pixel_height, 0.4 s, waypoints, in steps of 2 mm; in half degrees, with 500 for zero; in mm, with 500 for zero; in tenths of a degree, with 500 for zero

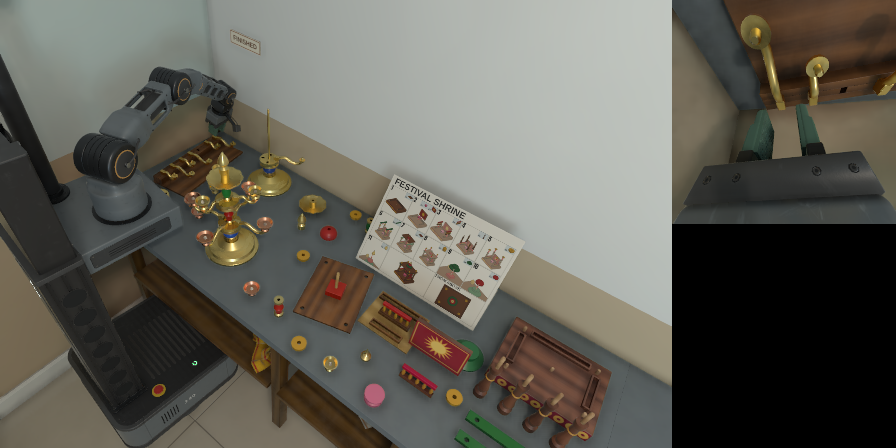R -389 1023 1533, -26 95 14, -49 0 -87, 30. Base. Camera 1879, 7 70 71, 100 -9 0

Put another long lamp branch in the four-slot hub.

R216128427500500500500 B500500500
